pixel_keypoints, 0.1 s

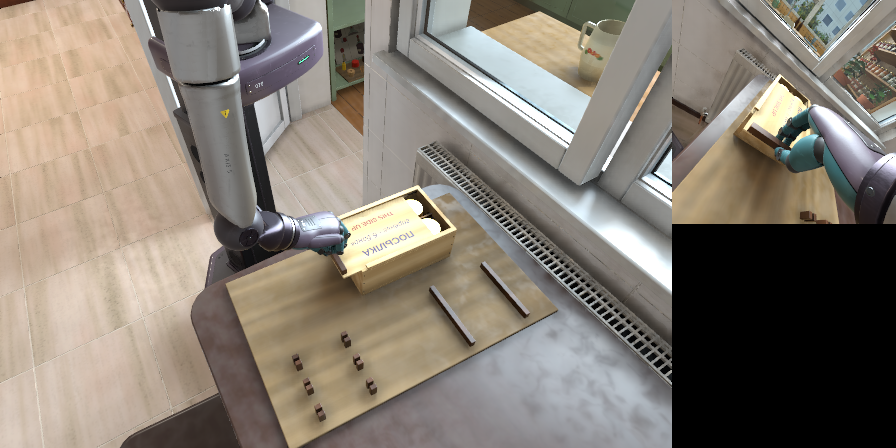R -13 48 888, 24 55 80, 85 -52 10, 5, tips 15 39 123, 24 59 126, 6 58 126, -9 38 59, -20 38 54. Base. Camera 817, -4 -65 -76

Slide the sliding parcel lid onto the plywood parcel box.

R490475510502530509510522508t504525488i498488496m499487493r500500500l501500500 B500500500
